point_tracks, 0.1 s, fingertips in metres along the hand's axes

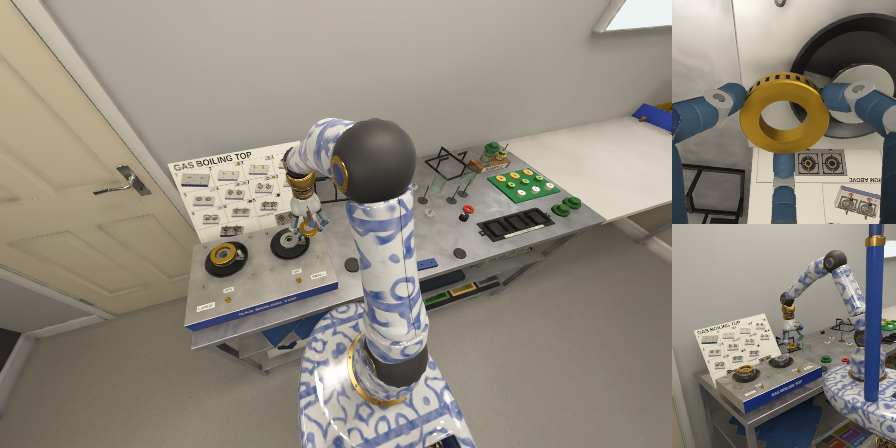R -90 8 740, 1 63 77, -98 -15 13, 57, tips 0 -37 146, 32 19 146, -31 18 146. Base. Camera 1596, 0 -64 -77
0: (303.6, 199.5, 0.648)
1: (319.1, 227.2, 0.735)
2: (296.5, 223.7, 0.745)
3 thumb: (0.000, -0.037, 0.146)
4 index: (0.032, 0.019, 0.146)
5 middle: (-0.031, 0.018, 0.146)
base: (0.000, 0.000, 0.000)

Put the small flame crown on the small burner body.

0: (287.8, 202.7, 0.642)
1: (303.0, 230.0, 0.731)
2: (284.7, 227.0, 0.739)
3 thumb: (0.000, -0.026, 0.143)
4 index: (0.019, 0.011, 0.142)
5 middle: (-0.019, 0.011, 0.142)
